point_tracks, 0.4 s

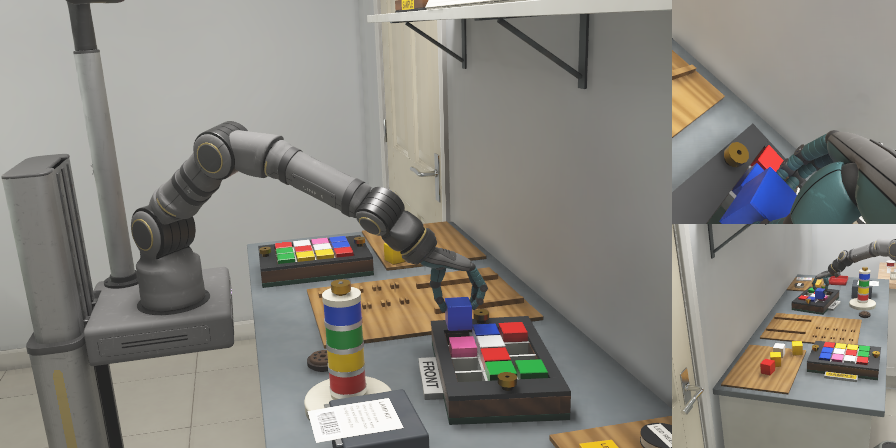R 211 135 1183, 19 94 27, 98 -17 -8, 36, tips 13 12 104, 18 60 105, 4 61 105. Base. Camera 1493, -7 -96 -28
0: (448.8, 236.1, 1.150)
1: (442.3, 304.7, 1.185)
2: (475.1, 299.4, 1.180)
3: (0.013, 0.012, 0.104)
4: (0.018, 0.060, 0.105)
5: (0.004, 0.061, 0.105)
base: (0.000, 0.000, 0.000)

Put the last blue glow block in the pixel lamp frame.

0: (449.7, 252.8, 1.157)
1: (447.2, 319.6, 1.192)
2: (471.2, 315.9, 1.189)
3: (0.014, 0.027, 0.102)
4: (0.017, 0.051, 0.103)
5: (0.003, 0.056, 0.104)
